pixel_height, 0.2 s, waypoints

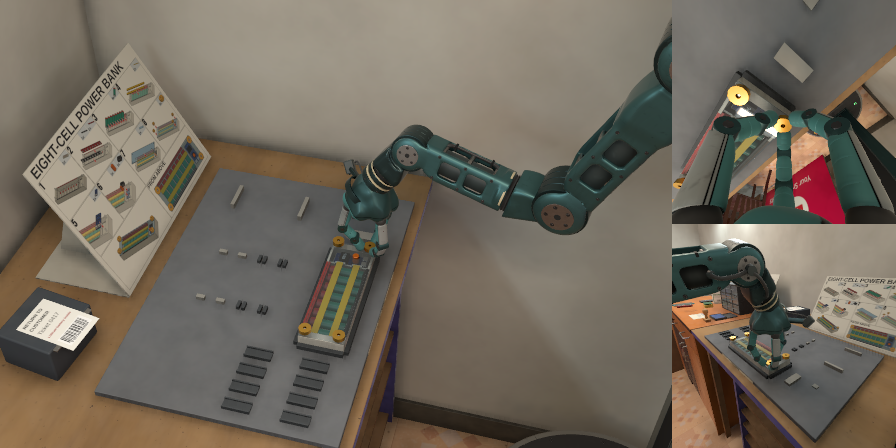R 62 1211 1234, 1 100 -1, 99 -1 -10, 16, tips 0 -17 152, 14 8 151, -14 8 152. Base. Camera 1267, 0 68 73, 100 0 0

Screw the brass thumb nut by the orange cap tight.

R369243059501509501485t500510495i488493493m512493493
